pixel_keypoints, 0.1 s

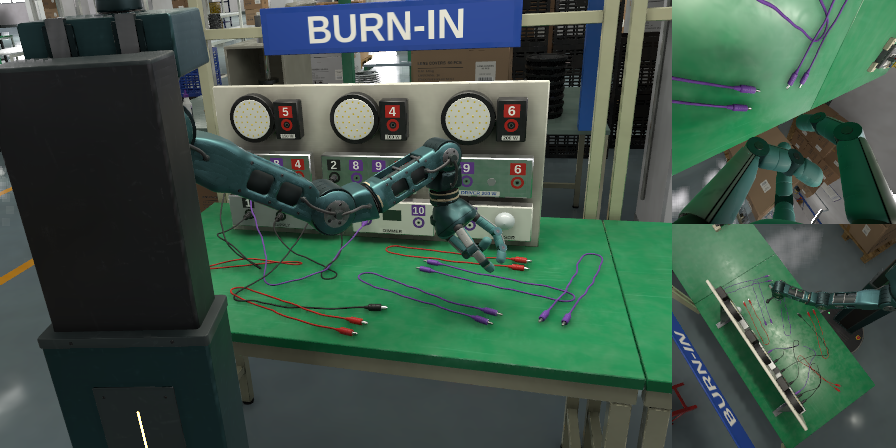R 310 81 1209, 58 80 -17, 48 -50 -72, 37, tips 0 30 106, 22 13 152, -22 13 152. Base. Camera 676, -7 -92 -39

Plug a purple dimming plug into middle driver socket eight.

R615501506t500500500i500500499m499500499 B500500500
